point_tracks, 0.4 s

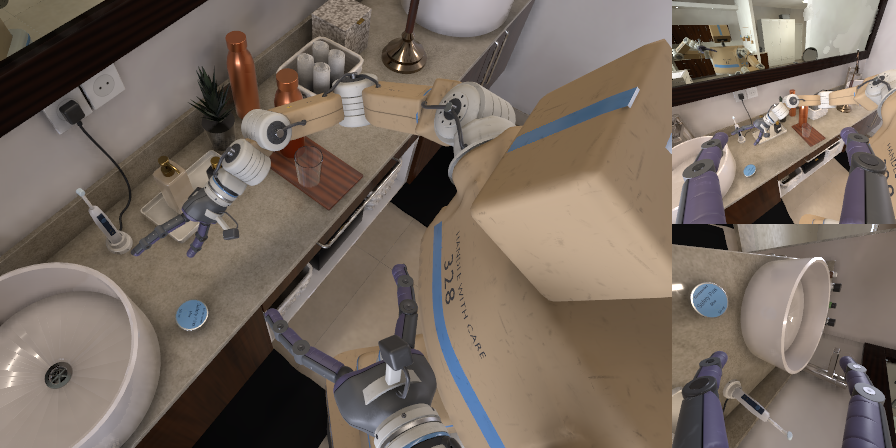R -325 51 898, -69 70 20, -36 -8 -93, 126, tips 0 -74 146, 0 74 147. L 4 79 502, -36 -62 69, 93 -29 22, 126, tips 0 75 146, 0 -74 147. Camera 1045, 3 -51 -86
0: (205.9, 205.9, 0.874)
1: (191.1, 250.7, 0.966)
2: (138.2, 248.4, 0.830)
3: (0.000, -0.074, 0.146)
4: (0.000, 0.074, 0.147)
10: (388.1, 393.8, 0.419)
11: (399.6, 274.7, 0.519)
12: (274.0, 319.4, 0.486)
13: (0.000, 0.075, 0.146)
14: (0.000, -0.074, 0.147)

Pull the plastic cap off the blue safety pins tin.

0: (212.5, 231.0, 0.909)
1: (207.7, 287.7, 0.976)
2: (145.5, 250.7, 0.918)
10: (388.2, 394.2, 0.419)
11: (399.8, 275.0, 0.518)
12: (274.1, 319.6, 0.486)
